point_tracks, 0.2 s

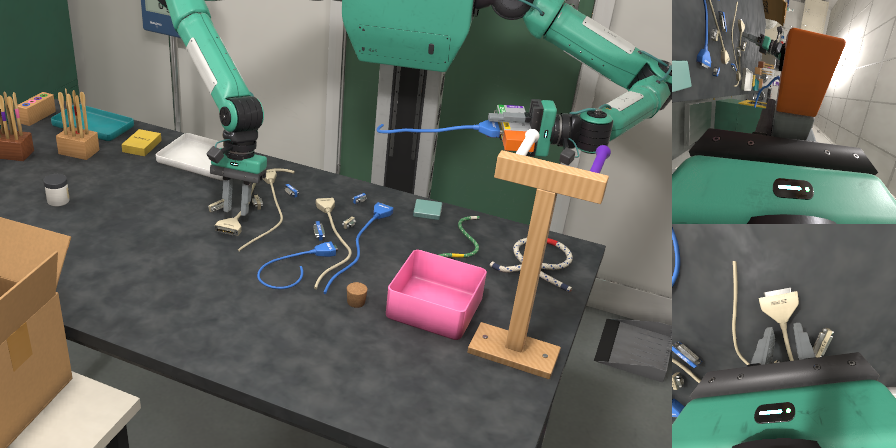R -216 -36 1826, -10 92 39, -95 -20 24, 29. L 329 -206 1763, -100 -7 2, 4 -84 -54, 26. Camera 1003, 4 -84 -54
0: (238.3, 153.8, 1.779)
1: (245.7, 208.6, 1.820)
2: (224.8, 204.1, 1.831)
10: (549.8, 128.2, 1.760)
11: (493.8, 114.5, 1.751)
12: (490.6, 134.2, 1.776)

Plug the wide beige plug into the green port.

0: (238.5, 160.7, 1.787)
1: (245.9, 215.1, 1.828)
2: (225.0, 210.6, 1.839)
10: (549.8, 128.1, 1.760)
11: (492.9, 119.8, 1.757)
12: (491.5, 128.8, 1.769)
